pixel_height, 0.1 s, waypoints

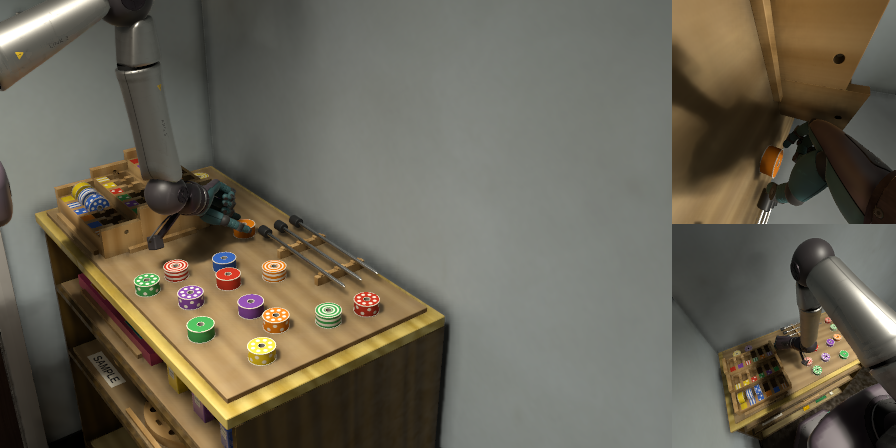R -196 744 1434, 77 58 28, -38 7 92, 38, tips 15 10 124, 15 83 126, 6 43 74, -10 40 66, -21 39 59. Base. Camera 784, 0 46 89, 100 0 0

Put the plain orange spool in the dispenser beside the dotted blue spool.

R239226027500500500493t500505500i500494500m500500500r500500500l500500500 B500499500
